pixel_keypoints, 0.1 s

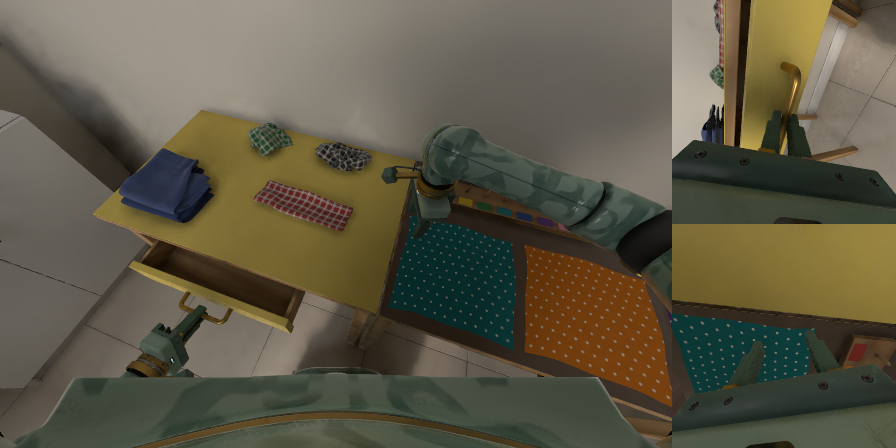R 184 -8 578, 0 52 85, 0 -85 52, 58. L -320 212 591, 29 -51 81, -13 81 56, 11. Base. Head 0 58. Camera 1305, 0 -53 -85

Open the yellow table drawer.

R595443498581516499575473499 L312726472360652473357644483 B500500500
